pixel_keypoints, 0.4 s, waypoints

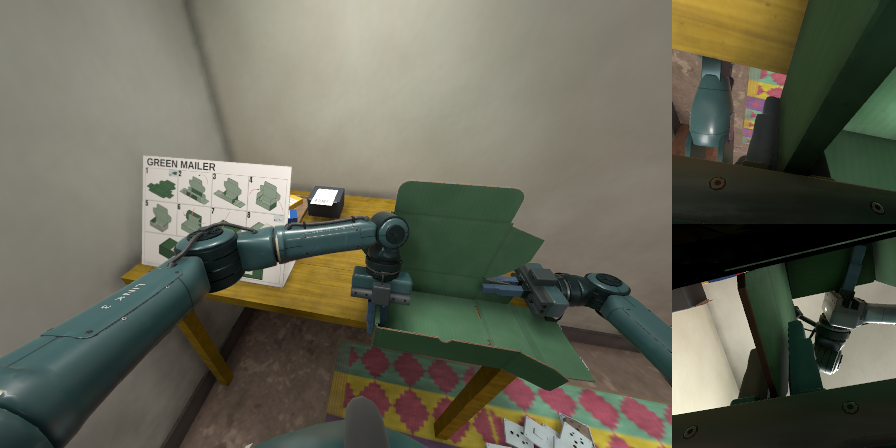R 340 138 506, -97 -1 23, -20 57 -79, 9. L 80 213 463, -8 97 22, 98 11 -15, 9. Base. Camera 1243, 0 -82 -58

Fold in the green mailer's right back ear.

R720592491653581504658599493 L544581538542664516532661513 B500500500
